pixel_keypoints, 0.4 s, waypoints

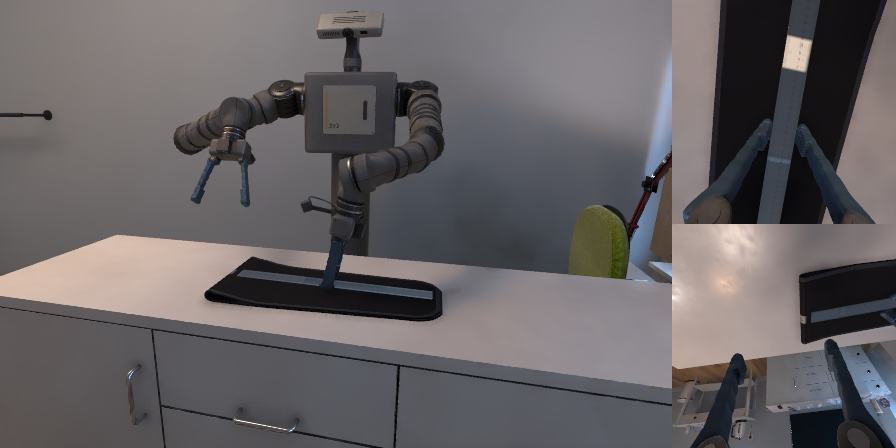R -295 -61 1057, -12 96 -26, 98 6 -20, 121. L -13 126 962, -24 93 29, 21 -24 95, 36. Camera 391, 1 -97 -25

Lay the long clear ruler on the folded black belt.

R393399500359461500410465500 L505511501497572512489591488
